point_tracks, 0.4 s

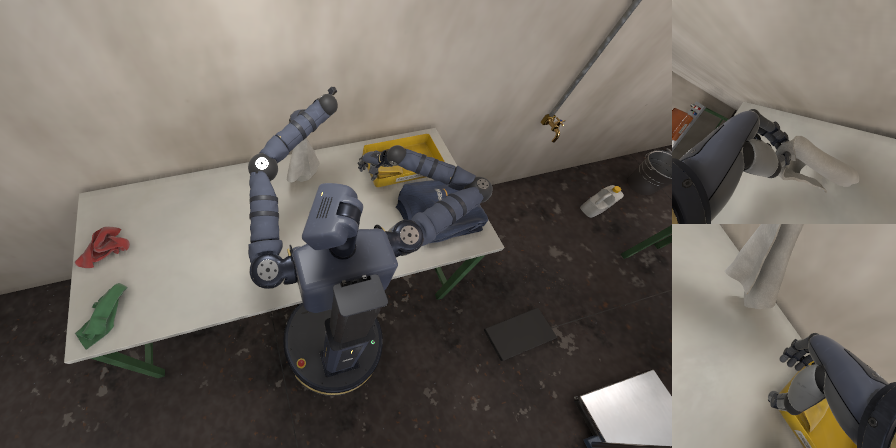R 134 -215 1478, -5 50 86, -66 -67 35, 49, tips 15 15 124, 21 79 125, 4 79 125, -13 79 121, -28 82 109. L -136 -366 1381, -8 46 89, 93 36 -11, 2, tips 12 -42 122, 21 -58 125, 4 -60 125, -13 -54 122, -27 -56 109. Base. Camera 2170, 5 -50 -87
0: (370.4, 153.3, 1.374)
1: (372.3, 177.4, 1.466)
2: (361.0, 167.4, 1.490)
3: (0.015, 0.015, 0.124)
4: (0.021, 0.079, 0.125)
5: (0.004, 0.079, 0.125)
6: (-0.013, 0.079, 0.121)
7: (-0.028, 0.082, 0.109)
10: (300.3, 107.8, 1.275)
11: (303.2, 131.4, 1.380)
12: (298.1, 129.5, 1.383)
13: (0.012, -0.042, 0.122)
14: (0.021, -0.058, 0.125)
15: (0.004, -0.060, 0.125)
16: (-0.013, -0.054, 0.122)
17: (-0.027, -0.056, 0.109)
base: (0.000, 0.000, 0.000)

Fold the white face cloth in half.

0: (370.3, 153.2, 1.374)
1: (372.3, 177.3, 1.466)
2: (361.0, 167.3, 1.490)
6: (-0.013, 0.080, 0.121)
7: (-0.027, 0.081, 0.109)
10: (300.9, 109.7, 1.274)
11: (304.1, 133.5, 1.378)
12: (299.0, 132.6, 1.379)
13: (0.017, -0.052, 0.118)
14: (0.020, -0.050, 0.122)
15: (0.004, -0.055, 0.123)
